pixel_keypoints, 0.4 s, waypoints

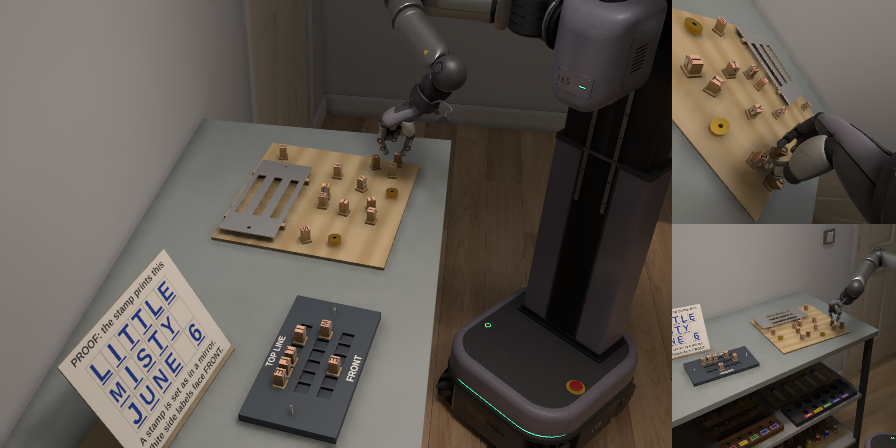R 122 -152 1623, 0 80 60, -99 -8 11, 12, tips 12 22 104, 13 57 105, 5 37 62, -8 34 55. Base. Camera 935, 0 -80 -61

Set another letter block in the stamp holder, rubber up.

R559337514565412514546409514t500500500i500500500m500500500r500500499 B500500500
